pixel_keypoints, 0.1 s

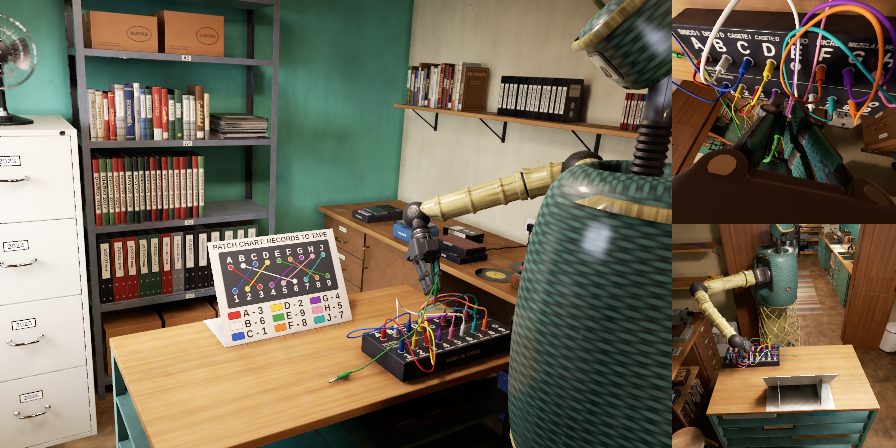R 279 182 1611, 13 90 -41, 96 -1 29, 12. Camera 1575, 5 -96 -26

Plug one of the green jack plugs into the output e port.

R586535500592593501598592499
